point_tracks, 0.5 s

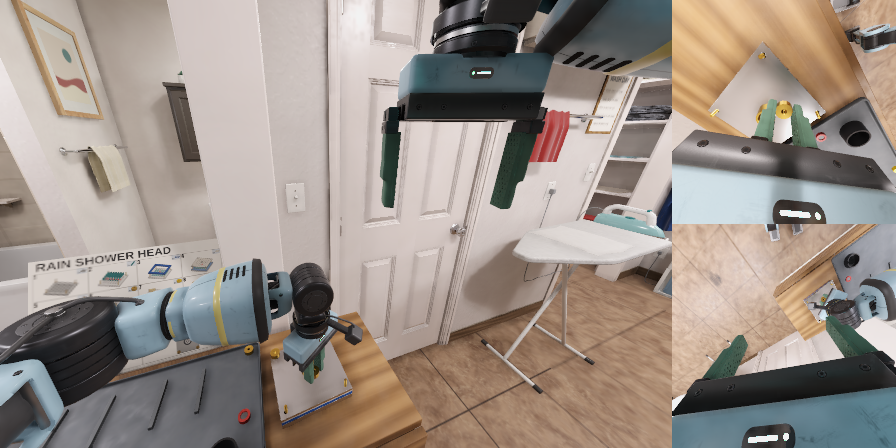R 117 -31 241, 0 93 37, -100 -1 3, 110. L -46 307 472, 0 93 37, -56 30 -77, 22. Base. Camera 546, 0 -93 -36
0: (468.4, 61.2, 0.197)
1: (505.7, 195.0, 0.239)
2: (383.2, 193.9, 0.243)
10: (311.0, 325.2, 0.428)
11: (306.5, 377.0, 0.456)
12: (319.1, 361.1, 0.488)
base: (0.000, 0.000, 0.000)

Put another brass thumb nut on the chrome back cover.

0: (468.6, 60.7, 0.197)
1: (505.8, 194.8, 0.239)
2: (383.2, 193.6, 0.243)
10: (345.5, 324.6, 0.436)
11: (342.6, 371.3, 0.472)
12: (346.5, 363.3, 0.488)
